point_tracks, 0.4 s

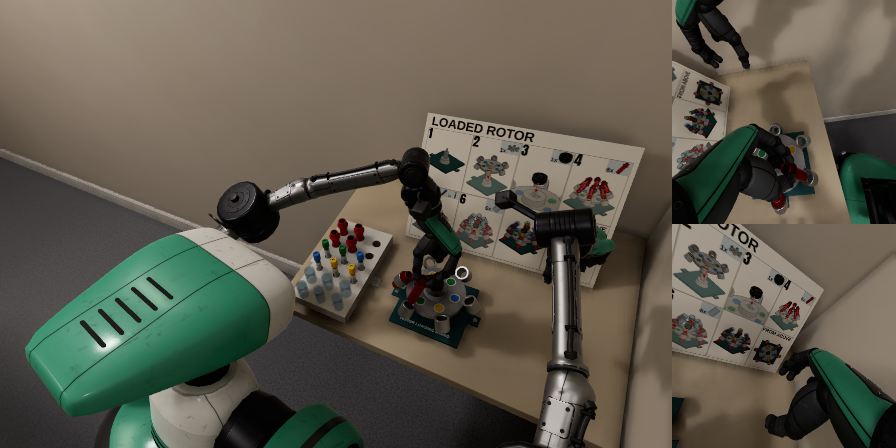R 401 73 766, 13 67 73, 76 -54 36, 59, tips 15 10 124, 24 83 126, 6 84 125, -10 40 66, -21 39 59. L 170 102 831, -31 81 50, -94 -33 -6, 9, tips 15 -35 124, 24 -59 125, 6 -60 124, -10 -42 56, -22 -41 51. Base. Camera 806, -12 -67 -73
0: (580.1, 217.9, 0.678)
1: (548.0, 276.8, 0.751)
2: (573.1, 251.4, 0.780)
3: (0.015, 0.010, 0.124)
4: (0.024, 0.083, 0.126)
5: (0.006, 0.084, 0.125)
6: (-0.010, 0.040, 0.066)
7: (-0.021, 0.039, 0.059)
10: (451.5, 225.7, 0.770)
11: (416.4, 273.3, 0.830)
12: (430.6, 278.2, 0.832)
13: (0.015, -0.035, 0.124)
14: (0.024, -0.059, 0.125)
15: (0.006, -0.060, 0.124)
16: (-0.010, -0.042, 0.056)
17: (-0.022, -0.041, 0.051)
base: (0.000, 0.000, 0.000)

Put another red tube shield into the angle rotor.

0: (580.0, 217.8, 0.678)
1: (547.9, 276.7, 0.751)
2: (573.0, 251.2, 0.780)
5: (0.006, 0.083, 0.126)
10: (443.1, 236.6, 0.785)
11: (412.4, 284.5, 0.843)
12: (422.0, 287.7, 0.844)
13: (0.017, -0.047, 0.120)
14: (0.022, -0.052, 0.124)
15: (0.006, -0.055, 0.122)
16: (-0.011, -0.042, 0.056)
17: (-0.021, -0.041, 0.051)
